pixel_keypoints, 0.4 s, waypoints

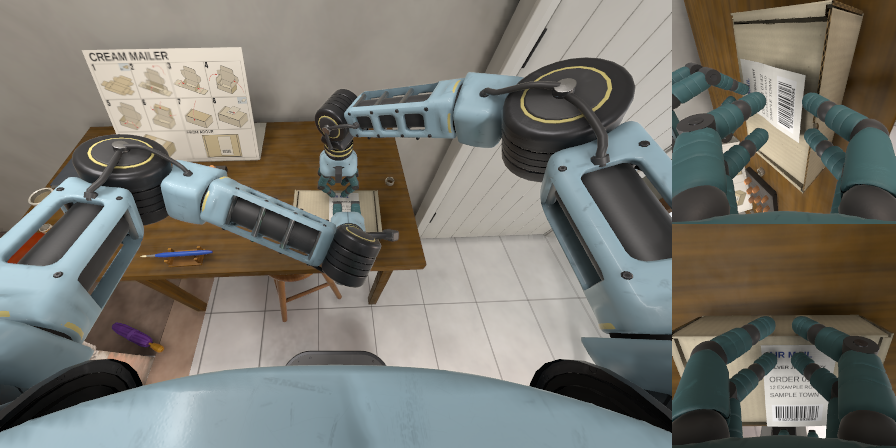R 6 -95 644, 0 45 89, 100 0 0, 13, tips 19 -15 131, 19 15 131, -19 14 131, -19 -14 131. L 22 -1 565, 1 -21 98, 1 98 21, 29, tips 19 23 131, 19 -23 131, -19 -22 131, -19 27 132. Base. Head 0 58. Camera 580, 0 -53 -85

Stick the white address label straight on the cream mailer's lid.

R502401514496447512506447512t500500500i500500500m500501501r500499501 L511530474509525480509489478t500500500i500500500m500500500r500495499 B500500500 E500499
